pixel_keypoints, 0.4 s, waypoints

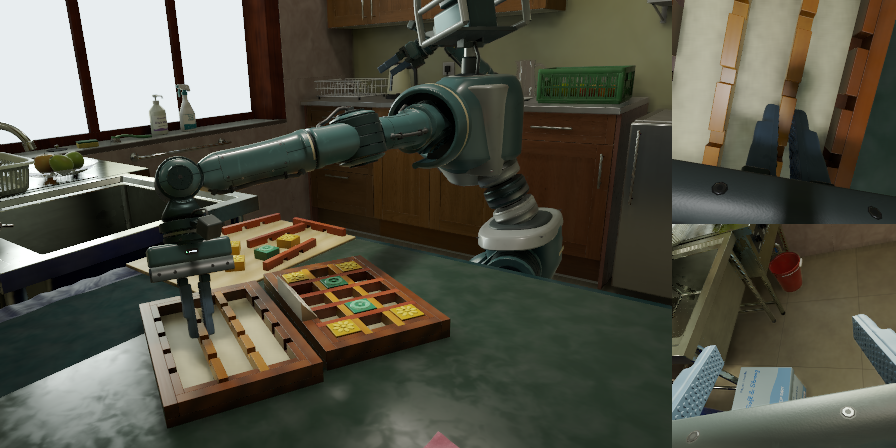R 171 -502 1727, -78 43 45, 41 -18 89, 110. L -188 145 739, 17 99 -4, -91 14 -40, 11. Base. Camera 391, -4 -95 -30

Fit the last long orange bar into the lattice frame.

R582237498544266499557271499 L352544508360670511374665505
